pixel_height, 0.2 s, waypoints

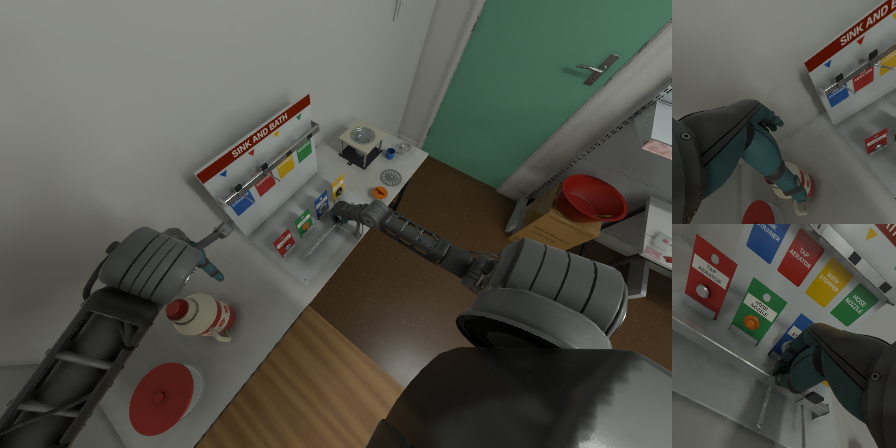R 8 800 448, -15 98 11, -78 -19 60, 1, tips 15 39 124, 24 55 125, 7 56 125, -10 41 63. L -285 451 158, 0 100 0, 79 0 -61, 96, tips 15 12 123, 21 -106 124, 4 -106 125, -13 -107 122. Camera 872, 0 88 48, 100 0 0

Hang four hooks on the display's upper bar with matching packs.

R337216100500500500499t501512495i499493498m499493497r500500498 L200258422
